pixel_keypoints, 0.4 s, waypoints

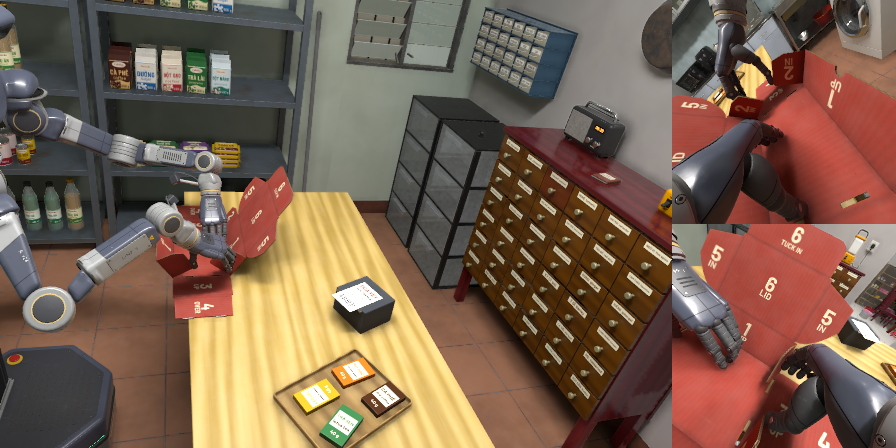R -344 106 1380, -20 68 71, 92 -11 37, 65, tips 15 7 124, 21 87 125, 4 87 126, -13 87 121, -27 90 109. L -393 52 1543, -13 86 50, -30 -51 80, 96, tips 15 9 123, 21 -106 124, 4 -106 125, -13 -107 122, -28 -104 102. Base. Camera 1727, 15 -85 -51

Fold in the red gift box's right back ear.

R381509542368554543396547538t500500500i501499500r500500500l500499500 L371479502369512503372545505t501499500i500500500m500500501r500500500l500500500 B500500500
